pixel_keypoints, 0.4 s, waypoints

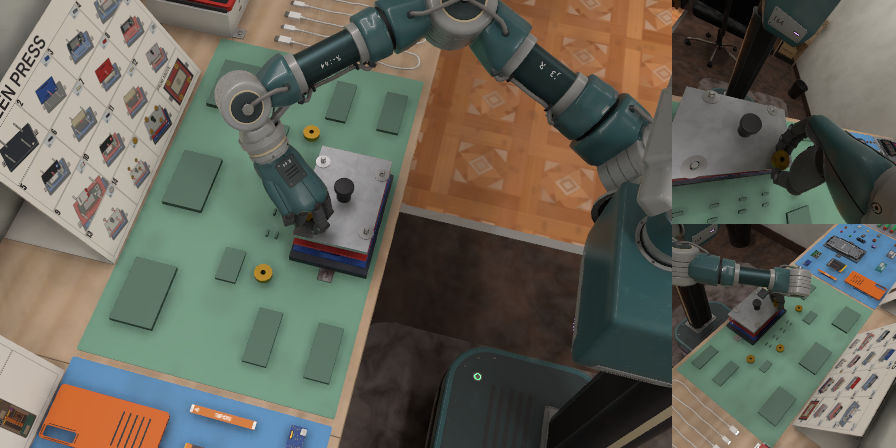R -48 -16 1118, -3 49 87, 70 63 -33, 25, tips 14 25 124, 24 64 124, 7 65 124, -10 43 56, -22 42 51. Base. Camera 1051, 2 -49 -87

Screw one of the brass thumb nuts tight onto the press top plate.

R465397485446460481483469491t500493500i500509501m500509501r500497504l500499504 B500501500
